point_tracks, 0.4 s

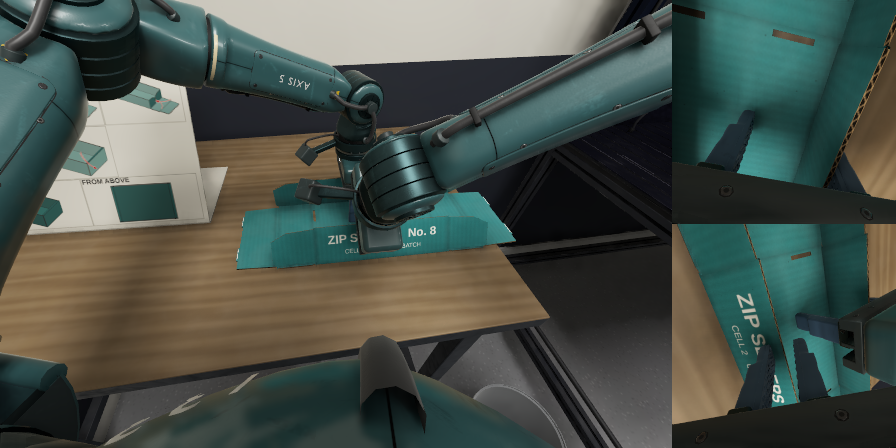R 44 -2 442, -7 18 98, -10 -98 17, 20. L 31 -38 544, 0 70 72, -12 -71 69, 56. Base. Head 8 46. Camera 1177, 0 -70 -72
0: (377.9, 203.4, 0.325)
1: (363.1, 233.8, 0.439)
2: (360.2, 210.0, 0.446)
10: (353.1, 150.8, 0.458)
11: (347.5, 192.0, 0.570)
12: (353.4, 217.0, 0.518)
base: (0.000, 0.000, 0.000)
head: (0.145, 0.797)

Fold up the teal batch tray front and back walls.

0: (380.5, 174.8, 0.303)
1: (369.1, 241.1, 0.395)
2: (364.4, 218.4, 0.415)
10: (351.6, 134.8, 0.460)
11: (346.2, 179.3, 0.572)
12: (351.8, 202.5, 0.520)
